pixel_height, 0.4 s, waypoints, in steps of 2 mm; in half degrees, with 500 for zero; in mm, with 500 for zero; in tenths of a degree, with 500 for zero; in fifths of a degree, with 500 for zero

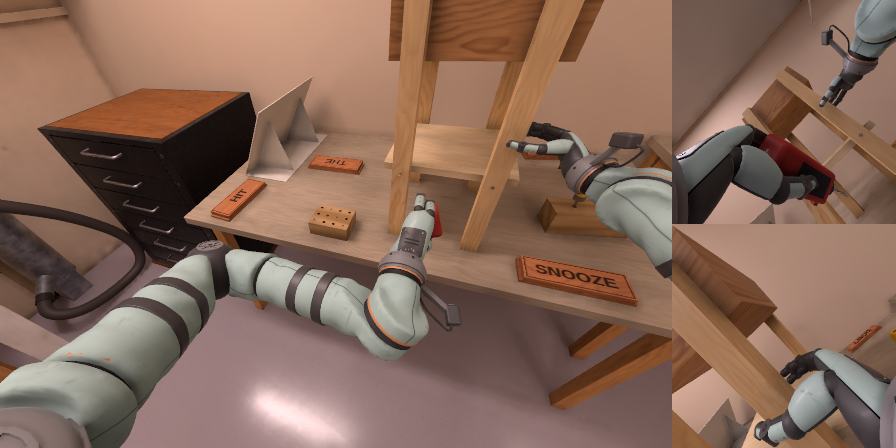R 325 244 471, -76 0 65, 65 0 76, 61, tips 12 3 104, 18 76 105, 3 76 105. L 127 321 340, 32 50 81, -18 87 -47, 33, tips 28 -15 104, 16 -63 106, 3 -59 104. Base. Head 21 31. Camera 1288, -6 68 73, 100 8 0

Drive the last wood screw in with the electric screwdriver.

R526137522500500500501t501499500i500500500m500500500 L377188496474500510485t496480496i501512498m501504499 B500500500
